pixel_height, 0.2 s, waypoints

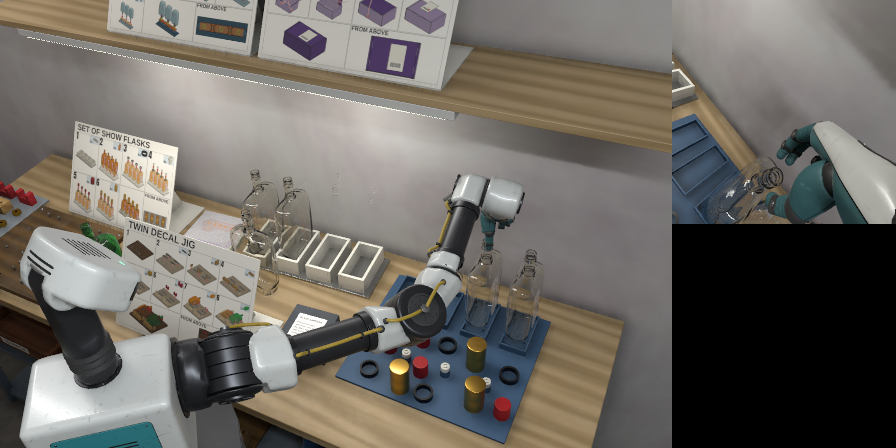R 266 1026 1130, 0 100 0, 17 0 99, 42, tips 15 18 124, 23 75 125, 6 75 126, -10 40 66, -21 39 60. Base. Camera 1328, -5 65 76, 100 8 0

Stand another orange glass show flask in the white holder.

R487245275500500500501t500500500i500500500m500500500l500500500 B500500500
